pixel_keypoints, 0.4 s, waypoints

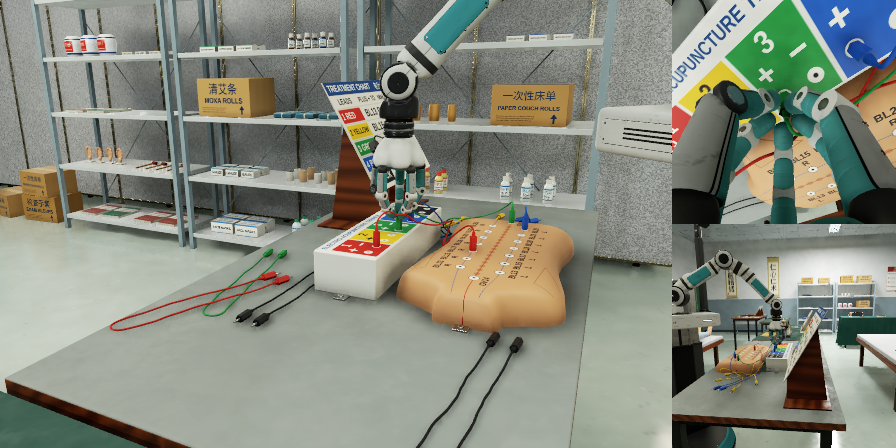R 126 -28 1104, 2 96 27, 87 12 -47, 17, tips 0 -18 147, 13 -4 148, 9 12 146, -10 13 146, -15 -5 146. Base. Camera 395, -1 -96 -27

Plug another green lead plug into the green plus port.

R576343509564430514585433504t500498500i507497498m505507499r498504500l495498500 B500500500
